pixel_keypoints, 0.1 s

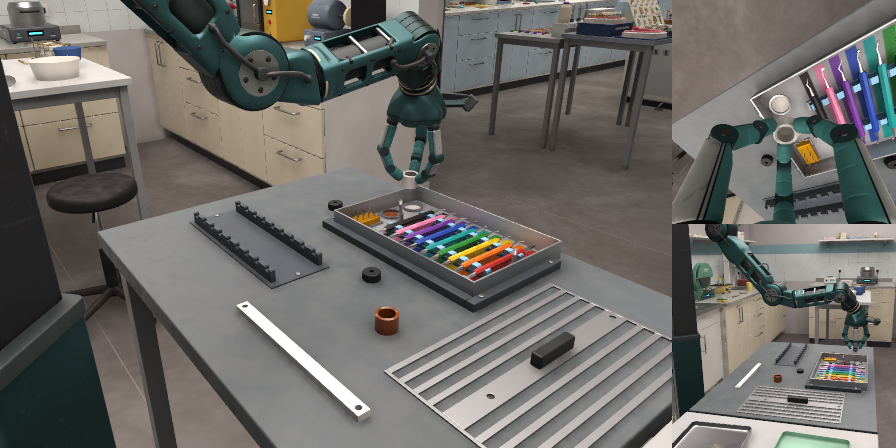R 131 -91 970, -2 88 48, -38 44 -82, 25, tips 0 -19 152, 18 11 152, -19 11 152. Base. Camera 402, -2 -91 -42

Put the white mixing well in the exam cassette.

R583334518579427511575437524t500504498i496497498m505497498 B500500500
